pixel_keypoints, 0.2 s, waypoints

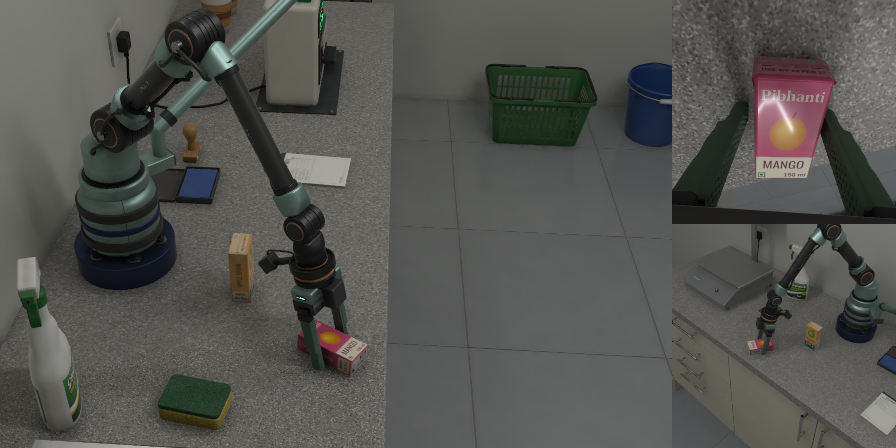R -9 198 1379, 16 85 50, 55 -50 67, 60. Camera 1007, 1 -80 -60

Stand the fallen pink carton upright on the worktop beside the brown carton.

R467587511478705500506660500
